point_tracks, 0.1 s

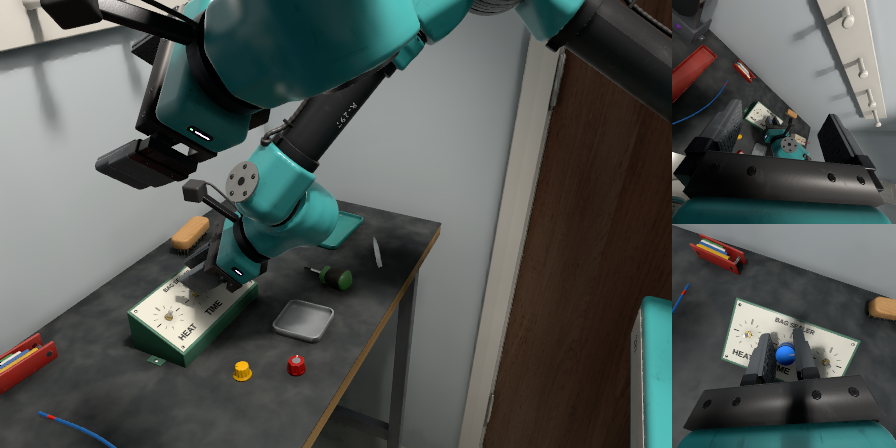R -198 71 799, -80 47 38, -2 -65 76, 24. L -146 -87 429, -75 17 63, 11 -92 38, 94. Camera 542, 1 -87 -49
0: (258.9, 233.9, 0.753)
1: (193.6, 284.0, 0.782)
2: (198.8, 261.9, 0.816)
10: (246.6, 52.6, 0.353)
11: (161.1, 49.8, 0.451)
12: (125.1, 175.5, 0.408)

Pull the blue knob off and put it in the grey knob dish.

0: (261.9, 227.2, 0.745)
1: (197.3, 272.3, 0.783)
2: (199.8, 261.6, 0.799)
10: (246.5, 52.7, 0.353)
11: (160.9, 49.9, 0.451)
12: (125.0, 175.6, 0.408)
